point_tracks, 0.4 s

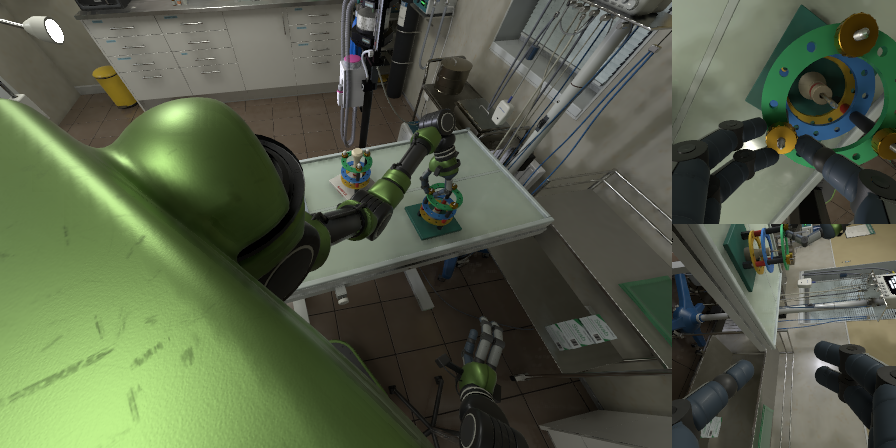R 341 251 571, 46 -64 62, 8 -67 -74, 49, tips 0 -34 145, 12 33 146, -12 33 146. L 337 -117 850, 0 55 83, 69 61 -40, 17, tips 0 18 145, 12 -23 148, -12 -11 144. Base. Head 52 57. Camera 812, 0 -55 -83
0: (474.7, 382.7, 0.496)
1: (472.4, 334.3, 0.596)
2: (487.9, 324.2, 0.545)
3: (0.000, -0.034, 0.145)
4: (0.012, 0.033, 0.146)
5: (-0.012, 0.033, 0.146)
10: (443.7, 163.7, 0.750)
11: (435.4, 192.6, 0.843)
12: (426.4, 186.7, 0.858)
13: (0.000, 0.018, 0.145)
14: (0.012, -0.023, 0.148)
15: (-0.012, -0.011, 0.144)
base: (0.000, 0.000, 0.000)
head: (0.907, 0.987)

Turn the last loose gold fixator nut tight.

0: (474.8, 382.3, 0.497)
1: (472.5, 334.0, 0.597)
2: (487.9, 324.0, 0.546)
10: (444.1, 163.1, 0.752)
11: (438.1, 193.3, 0.841)
12: (424.7, 184.6, 0.863)
13: (0.000, 0.025, 0.145)
14: (0.012, -0.025, 0.147)
15: (-0.012, -0.030, 0.147)
